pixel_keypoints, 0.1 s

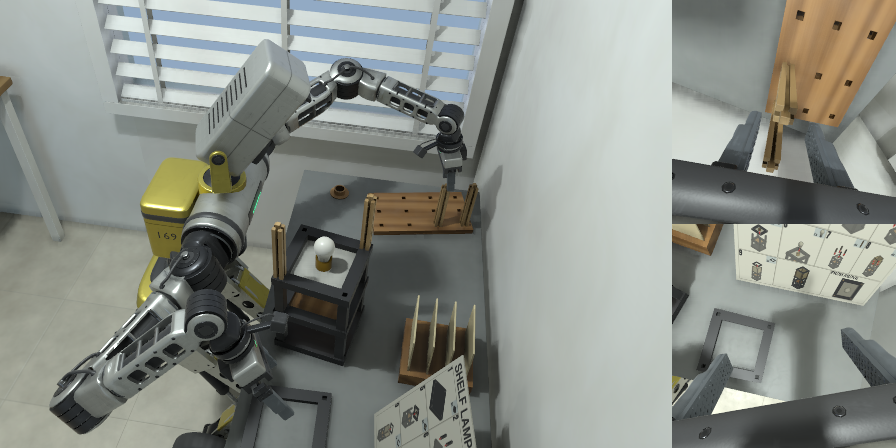R -102 279 1008, 46 68 58, 32 48 -82, 110. L 315 -122 1638, 12 69 71, -7 -71 70, 45. Base. Camera 1245, 5 -71 -70

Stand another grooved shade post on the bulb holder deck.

R402682500 L609396513606434512611457512 B500500500
